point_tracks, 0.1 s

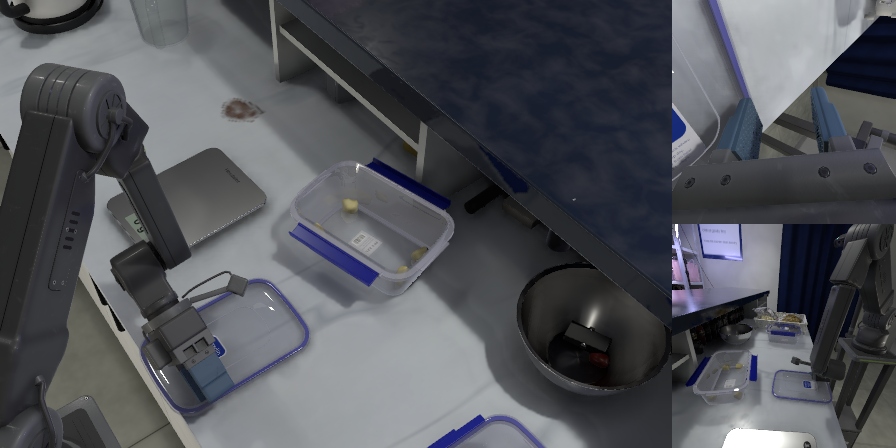R -162 213 998, 54 84 2, 36 -21 -91, 49. Camera 936, -1 -66 -75
0: (161.6, 308.4, 0.996)
1: (205.7, 386.1, 1.030)
2: (217.2, 385.3, 0.967)

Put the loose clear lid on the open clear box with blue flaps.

0: (163.0, 293.0, 1.000)
1: (207.3, 370.8, 1.033)
2: (218.8, 368.7, 0.970)
